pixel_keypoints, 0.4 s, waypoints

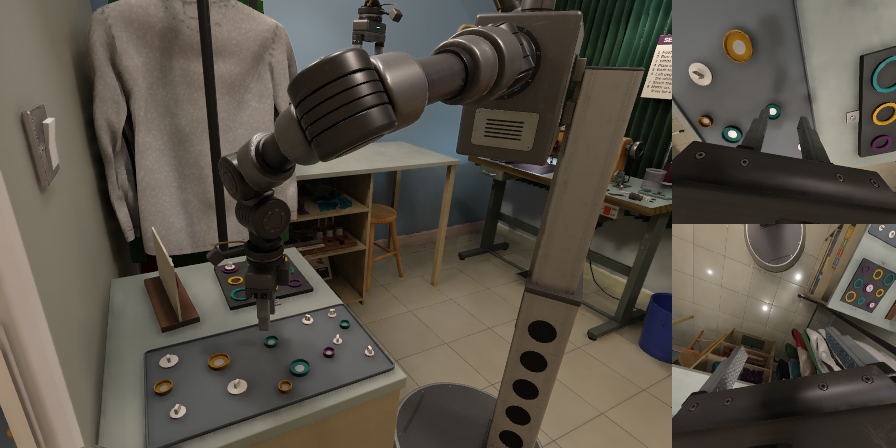R 88 -430 1087, -3 92 38, -52 31 -80, 110. L -131 175 739, -3 92 39, 4 -38 92, 40. Base. Camera 504, 3 -92 -38

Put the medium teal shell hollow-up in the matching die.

R533198501 L431567481437637483430666481 B500500500
